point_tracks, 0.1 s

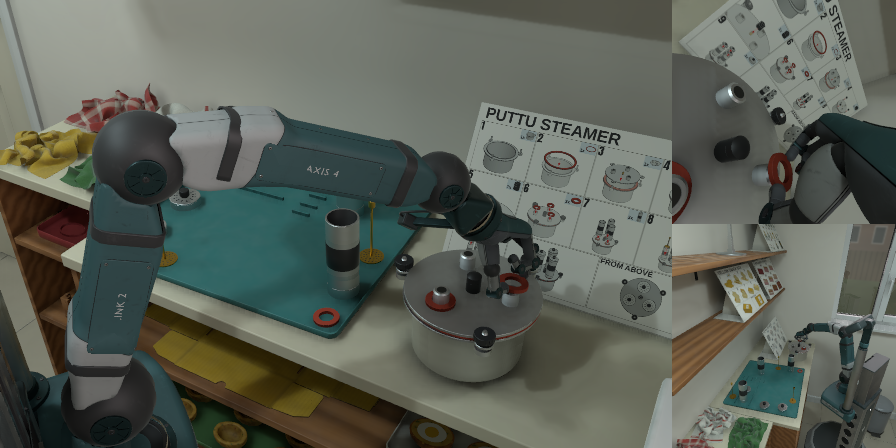R 258 92 1007, 27 91 30, 74 -40 54, 20, tips 16 22 106, 17 70 107, 6 44 70. Base. Camera 781, -2 -83 -56
0: (498.8, 210.0, 0.971)
1: (507.3, 293.8, 0.996)
2: (524.1, 281.2, 1.018)
3: (0.016, 0.022, 0.106)
4: (0.017, 0.070, 0.107)
5: (0.006, 0.044, 0.070)
base: (0.000, 0.000, 0.000)

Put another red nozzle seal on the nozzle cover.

0: (498.3, 211.6, 0.971)
1: (506.9, 295.1, 0.997)
2: (523.3, 282.8, 1.018)
4: (0.017, 0.070, 0.108)
